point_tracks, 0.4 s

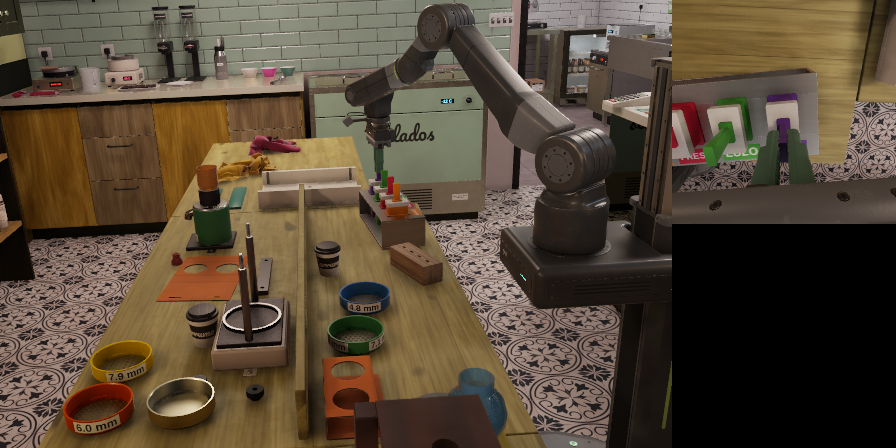R 125 -162 1910, 4 94 34, -17 -33 93, 7. Base. Camera 657, -4 -94 -34
0: (377.0, 126.4, 1.869)
1: (379.0, 168.4, 1.898)
2: (376.8, 166.0, 1.923)
base: (0.000, 0.000, 0.000)

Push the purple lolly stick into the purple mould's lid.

0: (377.0, 127.3, 1.870)
1: (379.7, 170.0, 1.891)
2: (376.2, 166.1, 1.932)
